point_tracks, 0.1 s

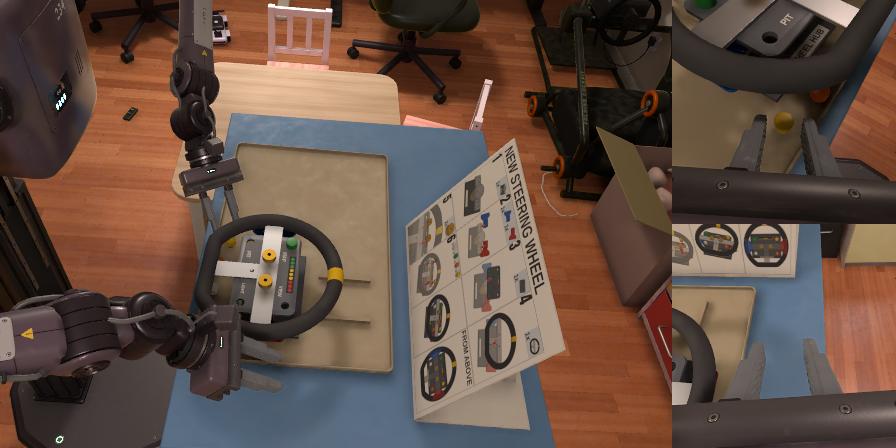R -91 208 827, 70 41 59, 10 76 -64, 34. L -214 1 1135, 29 95 10, -88 30 -36, 31. Base. Camera 919, 8 -65 -75
0: (200.4, 345.6, 0.756)
1: (270.6, 352.4, 0.844)
2: (271.6, 387.7, 0.809)
10: (206.3, 164.3, 1.123)
11: (212.7, 227.6, 1.126)
12: (237.7, 219.6, 1.144)
base: (0.000, 0.000, 0.000)

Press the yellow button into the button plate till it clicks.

0: (200.6, 346.0, 0.756)
1: (270.7, 352.6, 0.844)
2: (271.8, 388.0, 0.809)
10: (208.6, 170.4, 1.124)
11: (214.8, 233.7, 1.127)
12: (239.7, 225.7, 1.146)
